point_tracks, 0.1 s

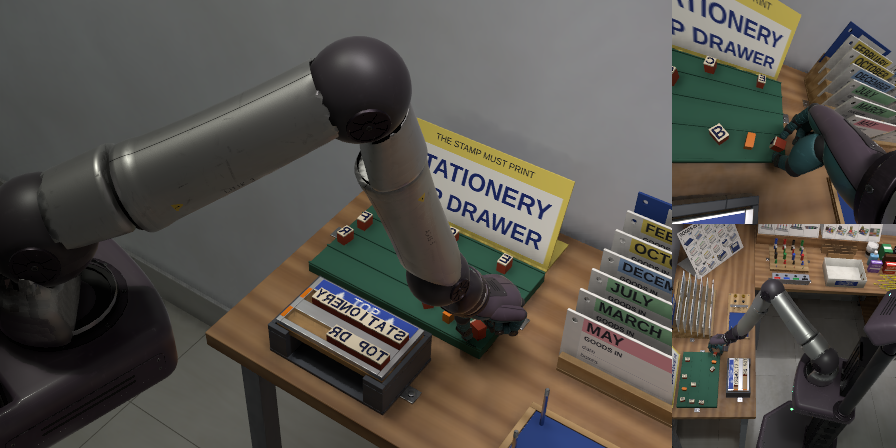R 203 145 1423, -5 65 76, 87 -35 36, 13, tips 15 27 124, 16 67 125, 6 43 72, -10 41 62, -22 39 57. Base. Camera 1087, -3 -74 -67
0: (493.3, 274.2, 1.332)
1: (468.9, 330.5, 1.417)
2: (488.1, 321.5, 1.429)
3: (0.015, 0.027, 0.124)
4: (0.016, 0.067, 0.125)
5: (0.006, 0.043, 0.072)
6: (-0.010, 0.041, 0.062)
7: (-0.022, 0.039, 0.057)
base: (0.000, 0.000, 0.000)

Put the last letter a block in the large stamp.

0: (484.4, 265.2, 1.344)
1: (467.9, 330.0, 1.419)
2: (487.1, 320.7, 1.431)
5: (0.006, 0.043, 0.074)
6: (-0.010, 0.041, 0.064)
7: (-0.022, 0.039, 0.059)
